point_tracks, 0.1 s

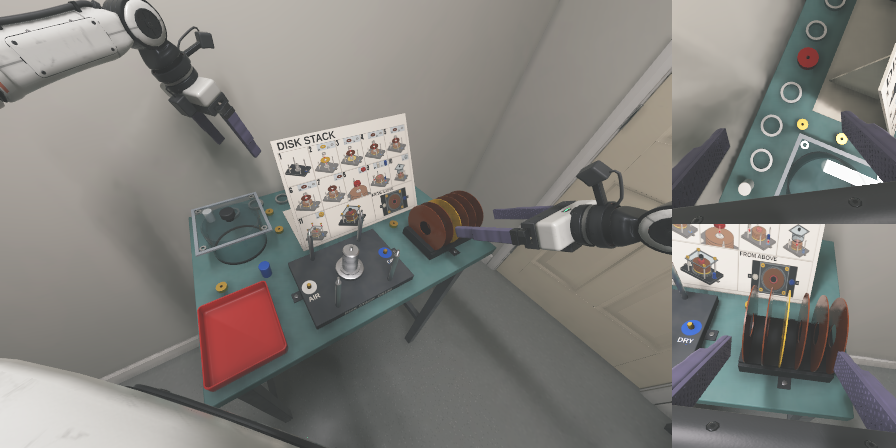R 336 -3 516, -35 -2 94, 89 -32 33, 118. L -259 -207 581, 21 41 89, 85 37 -38, 128. Base. Head 15 45. Camera 1368, 0 -71 -71
0: (544.7, 222.8, 0.404)
1: (459.6, 231.7, 0.494)
2: (500.1, 212.4, 0.539)
10: (200.6, 101.9, 0.474)
11: (255.5, 150.3, 0.553)
12: (216.5, 136.8, 0.608)
base: (0.000, 0.000, 0.000)
head: (0.255, 0.783)

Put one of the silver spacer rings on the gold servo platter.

0: (530.6, 222.2, 0.424)
1: (456.0, 228.6, 0.519)
2: (487.1, 214.1, 0.554)
10: (210.8, 120.3, 0.511)
11: (255.0, 160.6, 0.601)
12: (224.8, 152.6, 0.635)
